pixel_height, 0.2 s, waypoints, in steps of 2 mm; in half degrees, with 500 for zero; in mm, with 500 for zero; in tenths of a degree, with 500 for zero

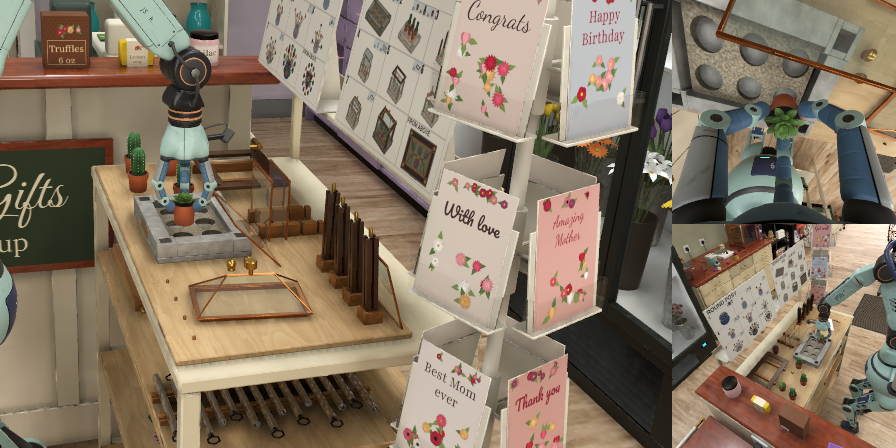R -231 662 1679, 1 100 0, 12 0 -99, 38, tips 0 -27 146, 23 13 146, -24 13 146. Base. Camera 1617, 3 38 93, 100 -7 0

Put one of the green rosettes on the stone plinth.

R182204473501501501485t500512495i484492493m516491492 B500500500
